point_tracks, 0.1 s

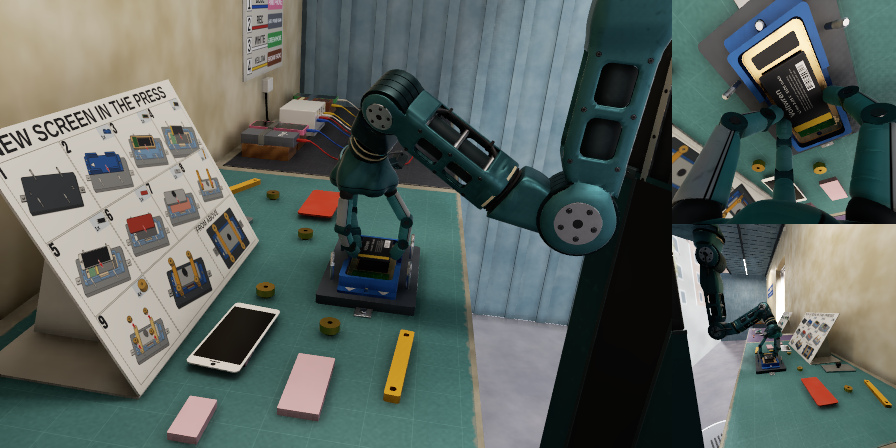R 35 33 882, -5 93 37, 35 37 -86, 33, tips 0 -10 153, 48 28 153, -8 5 153. Base. Camera 408, 5 -93 -37
0: (363.6, 169.3, 0.837)
1: (351.5, 238.0, 0.905)
2: (364.8, 252.0, 0.859)
3: (0.000, -0.010, 0.153)
4: (0.048, 0.028, 0.153)
5: (-0.008, 0.005, 0.153)
base: (0.000, 0.000, 0.000)

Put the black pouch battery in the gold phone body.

0: (363.0, 171.5, 0.838)
1: (352.6, 241.8, 0.899)
2: (362.1, 251.9, 0.866)
3: (0.000, -0.006, 0.151)
4: (0.036, 0.021, 0.152)
5: (-0.004, 0.002, 0.151)
